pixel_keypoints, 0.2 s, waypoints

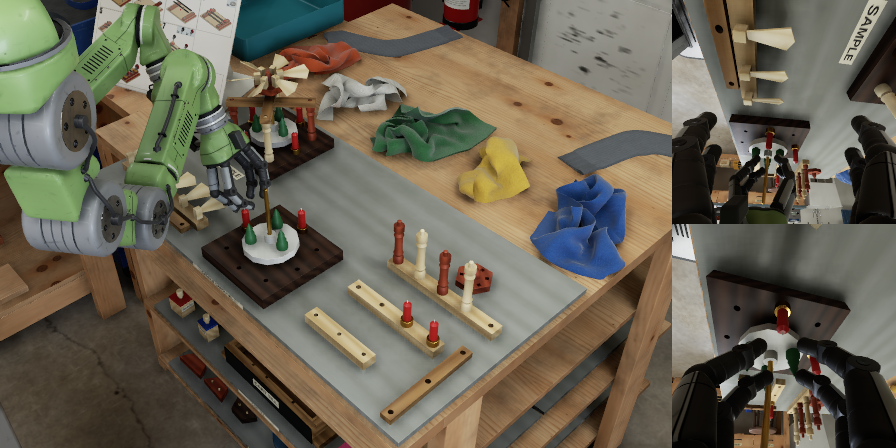R -162 -48 1472, 37 83 41, 54 -55 64, 28, tips 18 -24 146, 18 21 146, -18 19 147, -18 -20 146. L -266 -151 1557, 39 87 29, 67 -49 56, 126, tips 18 74 147, 18 -74 147, -18 -74 147, -18 74 147. Base. Camera 1885, -2 -77 -64

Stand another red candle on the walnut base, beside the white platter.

R386349477407444480421427478t500502500i500501501m500502500r500498500 L337300500392360500336409500t500500500r500500500 B500500500
